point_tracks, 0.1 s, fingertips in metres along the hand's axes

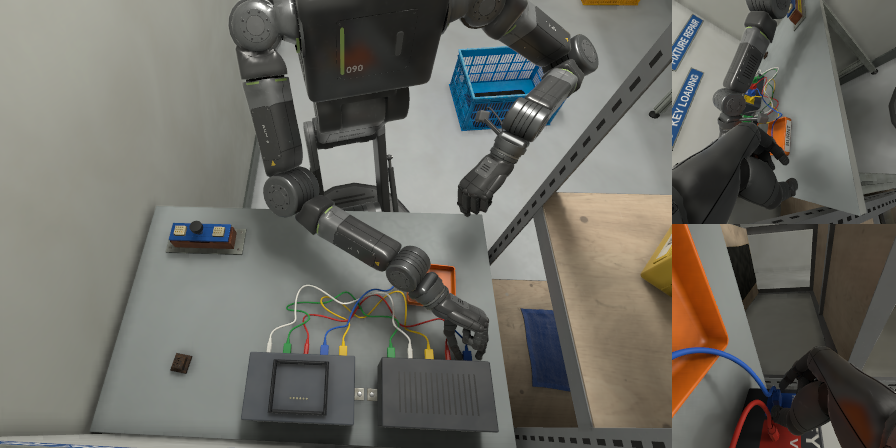R 274 265 800, 14 97 19, 97 -9 -24, 14, tips 12 26 124, 15 64 126, 6 45 63, -10 43 57, -23 42 51. L 321 -36 908, 19 70 69, 87 -44 21, 10, tips 15 -29 124, 15 -65 126, 6 -43 74, -10 -41 66, -21 -39 59. Base. Camera 901, -3 -46 -89
0: (464.3, 297.5, 0.777)
1: (460.0, 352.3, 0.804)
2: (477.1, 352.2, 0.796)
3 thumb: (0.012, 0.026, 0.124)
4 index: (0.015, 0.064, 0.126)
5 middle: (0.006, 0.045, 0.063)
6 ring: (-0.010, 0.043, 0.057)
7 little: (-0.023, 0.042, 0.051)
10: (476.0, 166.4, 0.825)
11: (478.0, 204.8, 0.911)
12: (467.7, 210.3, 0.904)
13 thumb: (0.015, -0.029, 0.124)
14 index: (0.015, -0.065, 0.126)
15 middle: (0.006, -0.043, 0.074)
16 ring: (-0.010, -0.041, 0.066)
17 little: (-0.021, -0.039, 0.059)
base: (0.000, 0.000, 0.000)

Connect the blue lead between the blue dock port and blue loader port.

0: (463.9, 296.0, 0.778)
1: (459.3, 350.9, 0.805)
2: (477.0, 350.7, 0.797)
3 thumb: (0.015, 0.026, 0.124)
4 index: (0.015, 0.066, 0.126)
5 middle: (0.006, 0.043, 0.071)
6 ring: (-0.010, 0.041, 0.064)
7 little: (-0.022, 0.040, 0.057)
10: (476.0, 166.5, 0.824)
11: (478.0, 204.8, 0.910)
12: (467.6, 210.5, 0.904)
14 index: (0.015, -0.064, 0.126)
16 ring: (-0.010, -0.041, 0.065)
